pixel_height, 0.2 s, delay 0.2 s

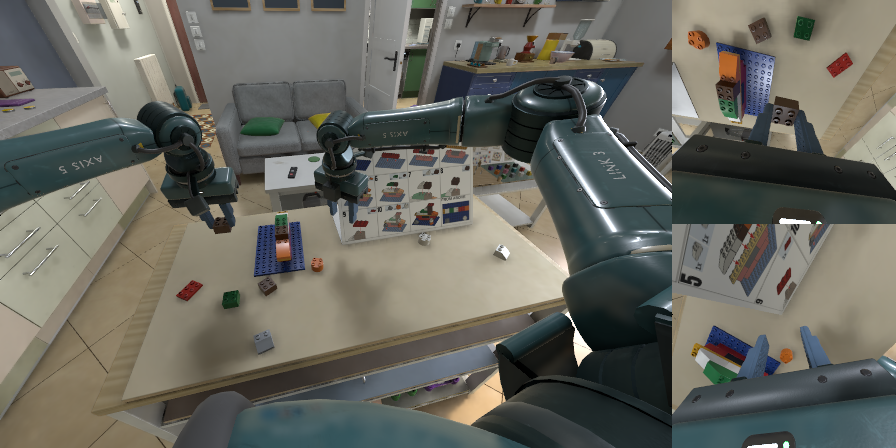R 17 363 471, 8 99 12, 83 1 -56, 45. L -241 323 393, -3 98 21, -98 1 -17, 30. Base. Head -23 40. Camera 504, 0 64 76, 100 0 0

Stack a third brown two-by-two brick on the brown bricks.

R380214127497535502500 L263214163501499500470 B500500500
